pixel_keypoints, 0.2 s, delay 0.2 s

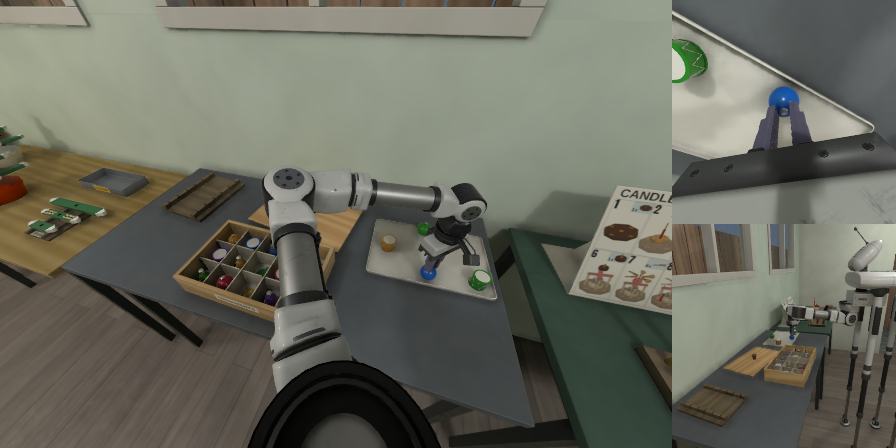R 269 115 629, -1 72 70, -89 31 -33, 16. Base. Camera 582, 0 -72 -70

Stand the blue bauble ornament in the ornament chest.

R609516500598557498590562502 B500500500
